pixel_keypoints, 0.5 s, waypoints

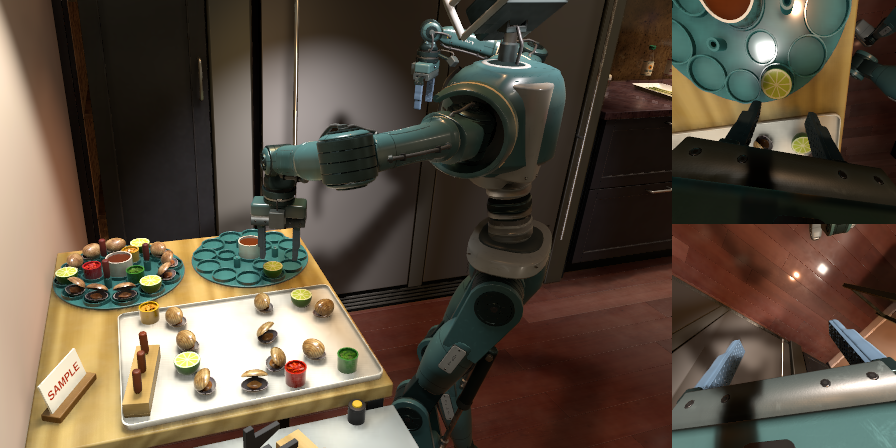R 269 -378 1811, -4 90 42, -41 37 -83, 110. L -122 62 1254, -4 91 42, 100 5 -1, 58. Base. Camera 671, 4 -90 -42

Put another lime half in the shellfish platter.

R590257500 L466495439485575444444574438 B500500500
